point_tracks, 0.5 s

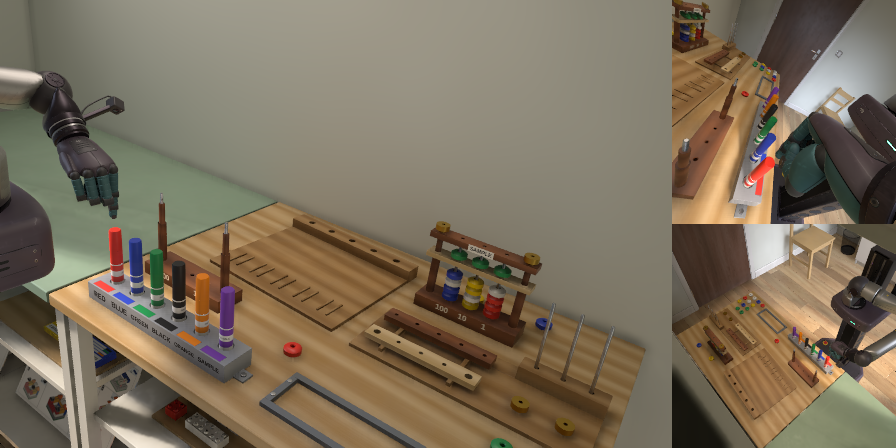R -393 -22 990, 12 94 32, 68 17 -72, 0, tips 21 44 80, 17 47 124, 6 43 74, -10 40 66, -23 38 59. Base. Camera 616, 11 -90 -42
0: (92.6, 143.1, 0.951)
1: (107.9, 209.8, 0.997)
2: (112.4, 211.5, 0.983)
3: (0.021, 0.044, 0.080)
4: (0.017, 0.047, 0.124)
5: (0.006, 0.043, 0.074)
6: (-0.010, 0.040, 0.066)
7: (-0.023, 0.038, 0.059)
base: (0.000, 0.000, 0.000)

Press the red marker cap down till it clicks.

0: (78.6, 107.1, 0.904)
1: (95.3, 178.9, 0.950)
2: (99.8, 180.2, 0.936)
3: (0.021, 0.045, 0.081)
4: (0.017, 0.048, 0.124)
